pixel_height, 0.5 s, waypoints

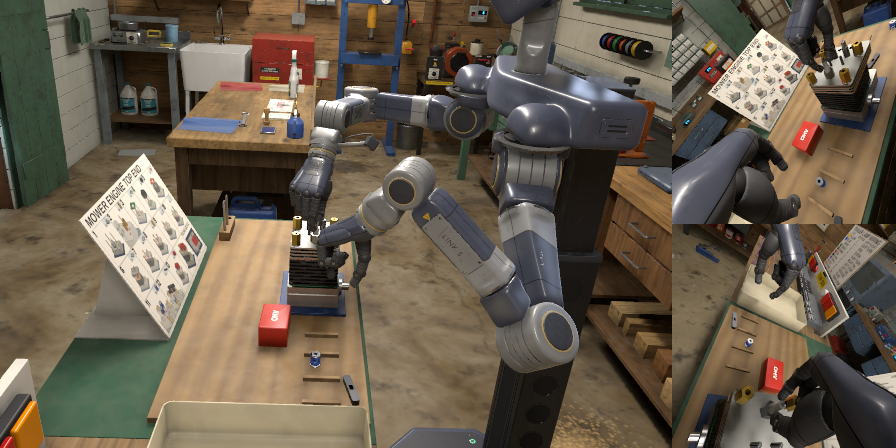R -15 507 1134, 1 100 1, -35 1 -94, 6, tips 14 32 124, 16 62 125, 6 43 70, -10 39 62, -21 38 56. L 41 498 893, 0 100 0, 84 0 -55, 19, tips 14 -24 124, 15 -72 125, 6 -44 74, -10 -40 66, -21 -39 60. Base. Camera 722, 2 41 91, 100 -6 0

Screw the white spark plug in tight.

R315222215499388500495t500503500i500496500m500500504r500501503l500500503 L342275223500500500501t500500500i500500500m500500500r500500500l500500500
